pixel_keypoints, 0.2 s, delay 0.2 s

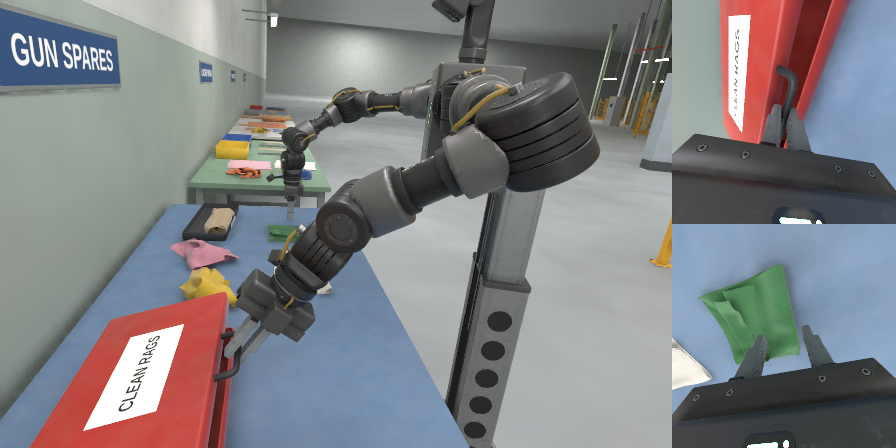R -175 -39 1591, -7 95 31, -6 -32 95, 49. L -150 193 626, -64 76 15, 75 57 34, 10. Base. Camera 1351, 7 -95 -32

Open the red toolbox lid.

R455438500 L437553467386643458376631463 B500500500
